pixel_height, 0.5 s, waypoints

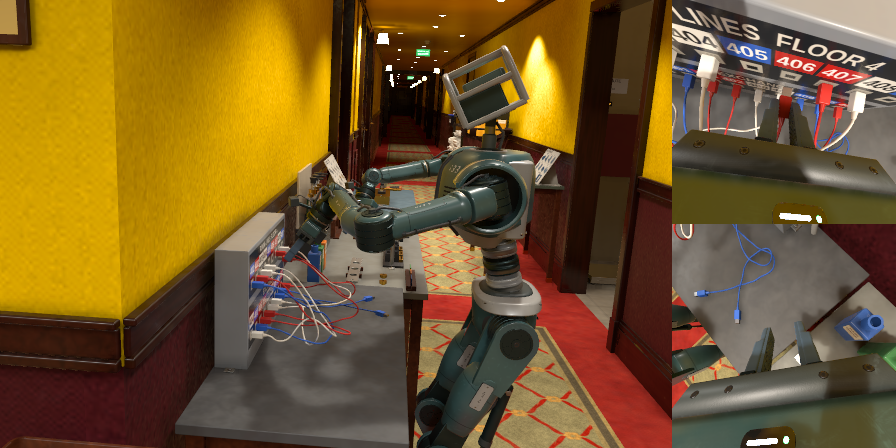R 67 453 2090, -33 82 -46, -81 0 58, 29. L -109 435 1662, -57 82 5, 9 0 100, 15. Base. Camera 645, 1 20 98, 100 -4 0

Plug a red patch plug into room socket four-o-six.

R350230192 L281255208500500500485 B500500500
